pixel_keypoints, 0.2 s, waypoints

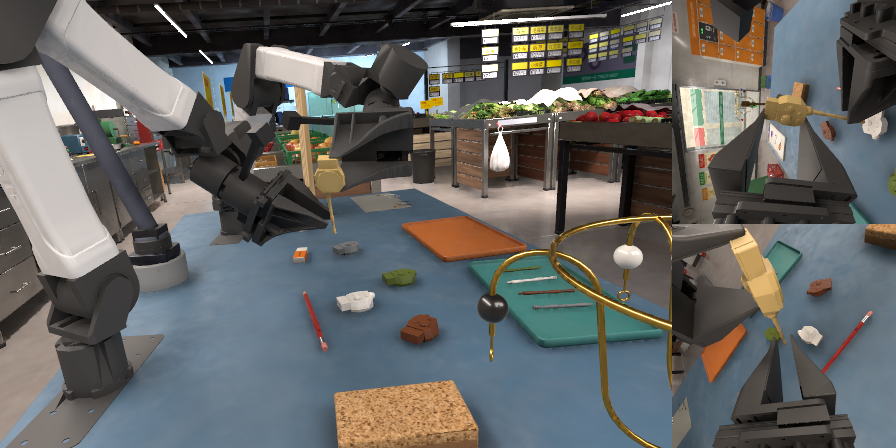R -18 -10 586, 85 53 -1, -39 61 -68, 18. L 2 -69 539, -15 63 -76, 11 77 62, 46. Camera 274, -8 -96 -26

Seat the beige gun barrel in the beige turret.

R413420499491478496480500501 L512354500503448497497386503
